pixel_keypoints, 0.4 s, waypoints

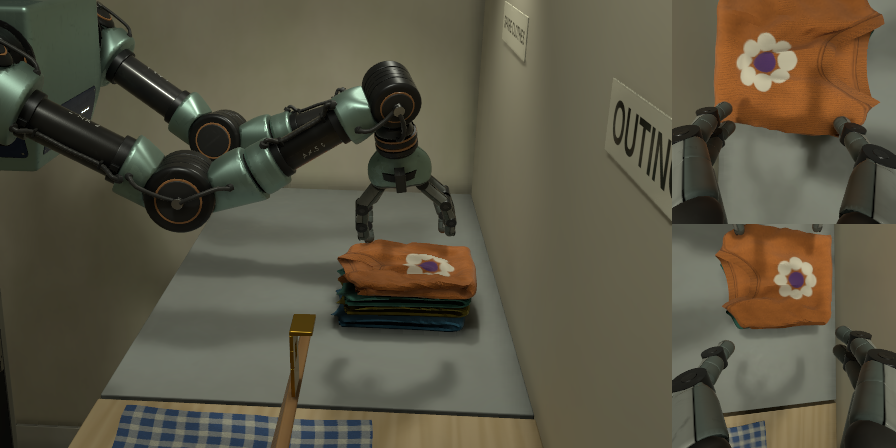R 106 4 1326, 14 76 64, 99 -10 -9, 112, tips 0 -65 146, 12 64 147, -12 64 147. L 122 9 1536, 13 99 -4, -99 13 10, 112, tips 0 65 145, 12 -64 146, -12 -64 146. Base. Camera 628, 2 -95 -33

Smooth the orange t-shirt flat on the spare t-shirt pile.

R561408500524509500613496500t500500500i500500500m500500500 L560368498532475498605461498t500500500i500500500m500499500 B500500500
